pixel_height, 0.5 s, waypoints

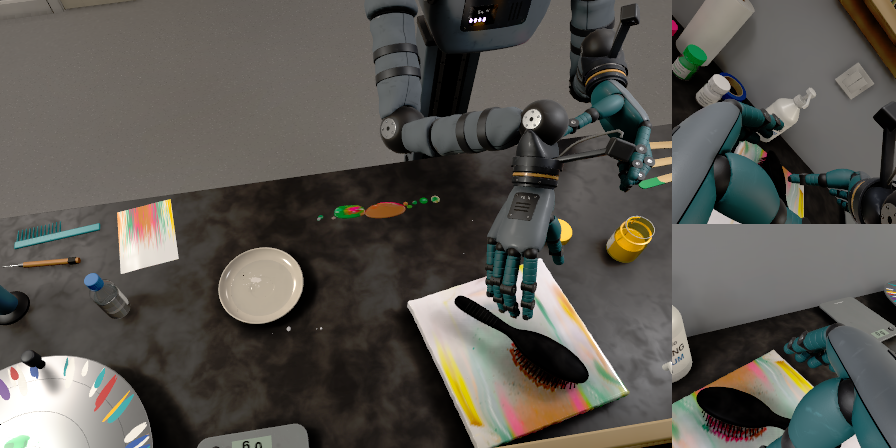R 258 660 334, 29 86 -41, -63 -15 -76, 96, tips 15 -12 123, 22 106 124, 4 107 126, -13 107 122, -28 104 102. L 356 586 507, -69 12 -71, -72 -9 69, 96, tips 15 12 123, 21 -106 124, 4 -106 125, -13 -107 122, -28 -104 102. Camera 841, -4 83 56, 100 5 0

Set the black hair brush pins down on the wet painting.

R537273188501500500500t500500501i500499500m500500500r500500500l500499500 L596152255500500500500
